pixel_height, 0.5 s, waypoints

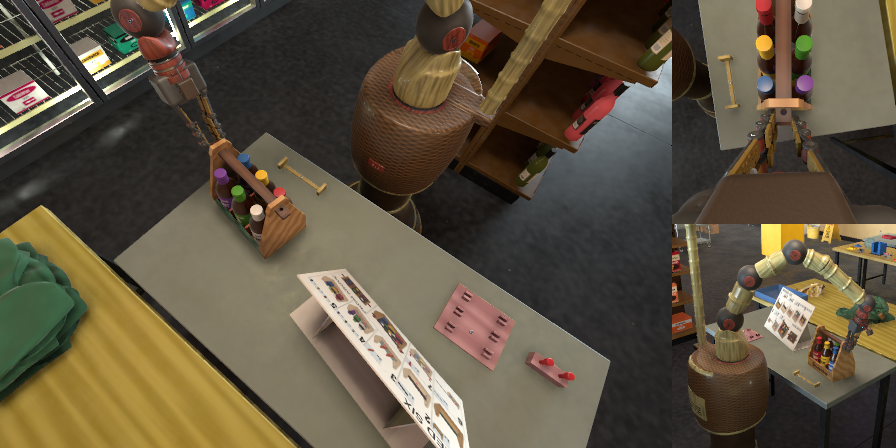R -272 606 523, 23 95 -21, -69 0 -72, 23. Base. Camera 812, 6 89 44, 100 -6 0

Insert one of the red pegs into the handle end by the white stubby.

R212140205500500500517 B500500500
